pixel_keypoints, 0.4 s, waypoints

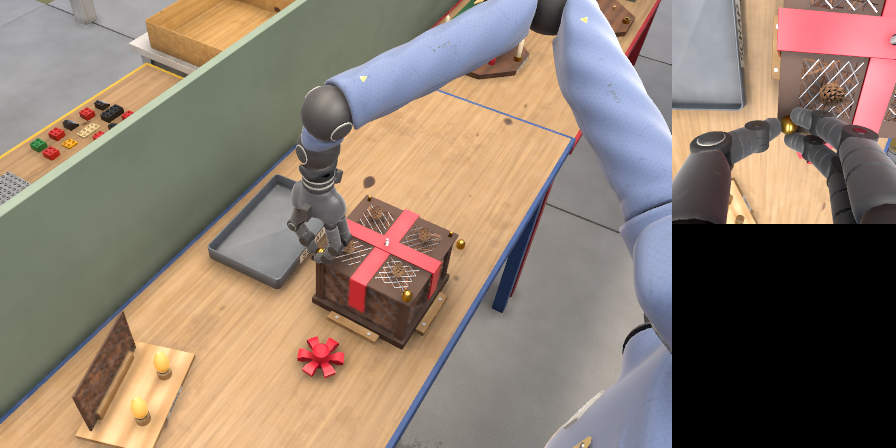R -36 50 1324, -2 70 71, 85 39 -35, 5, tips 0 -14 175, 15 17 177, -15 11 176. Base. Camera 1161, 2 -70 -72

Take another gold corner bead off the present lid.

R481467495478528494486534496t500519491i500483493m500487495 B500500500
